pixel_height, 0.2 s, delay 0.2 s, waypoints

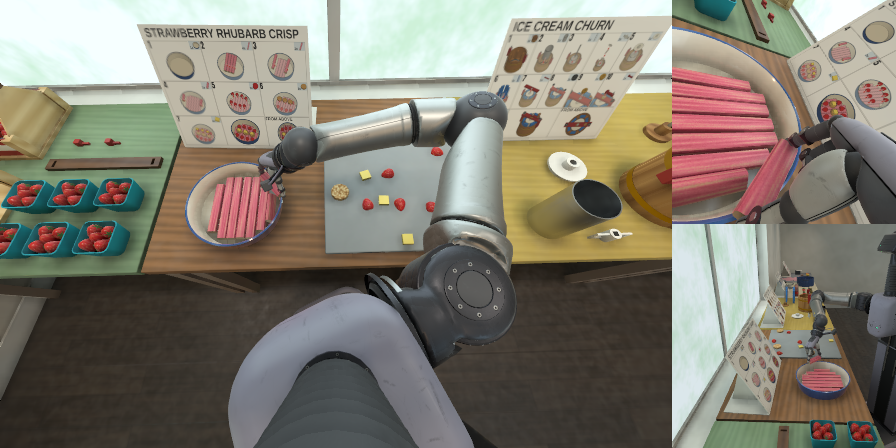R -168 498 328, -16 97 -16, -69 1 72, 54, tips 13 -5 105, 13 86 105, 5 37 53, -8 36 47. Base. Head -26 67. Camera 580, 0 92 39, 100 0 0

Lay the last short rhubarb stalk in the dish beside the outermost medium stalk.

R234183082500541504485t500512502i500490503m500500500r500499501 B500500500 E500499
